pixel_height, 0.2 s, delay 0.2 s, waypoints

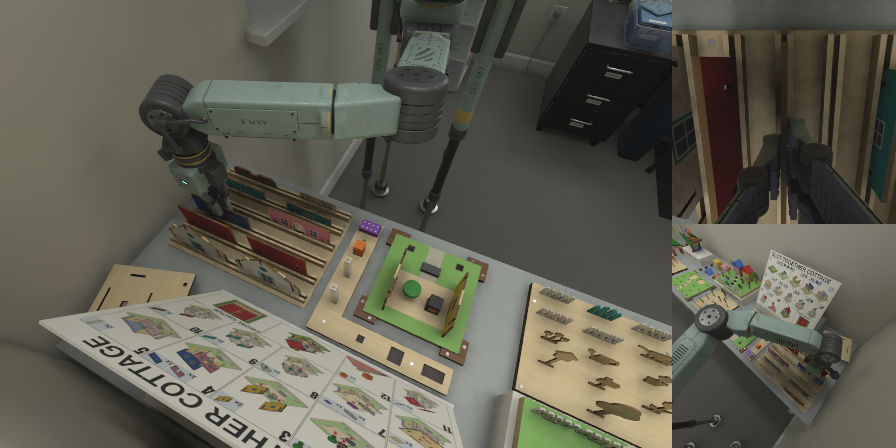R -250 559 417, -1 100 -1, 44 1 90, 3. Base. Camera 621, 0 83 55, 100 1 0

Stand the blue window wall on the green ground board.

R215200082500500500497 B500500500
